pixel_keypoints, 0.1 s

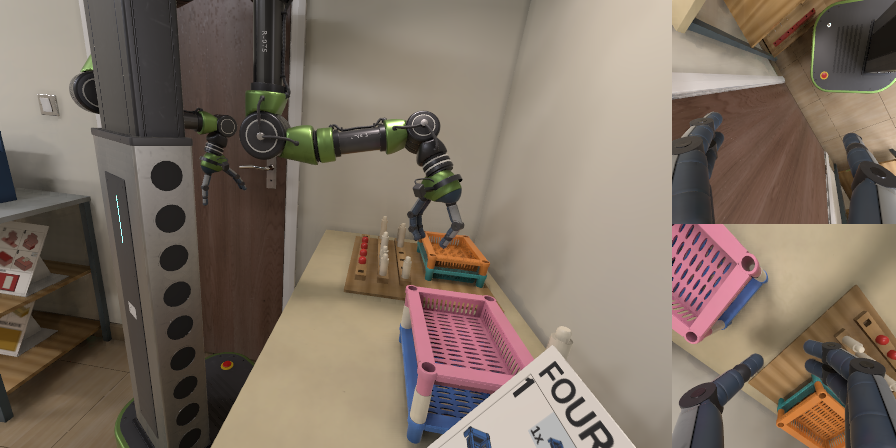R 218 30 710, -8 95 31, -67 -28 69, 44, tips 0 -31 145, 12 29 147, -12 30 147. L -404 -111 1124, 13 86 49, -70 43 -56, 126, tips 0 75 145, 12 -74 147, -12 -74 147. Base. Camera 437, 8 -95 -31

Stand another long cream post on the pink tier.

R589439590591515595572505580t500500500i500500500m500500500 L377406500 B500500500
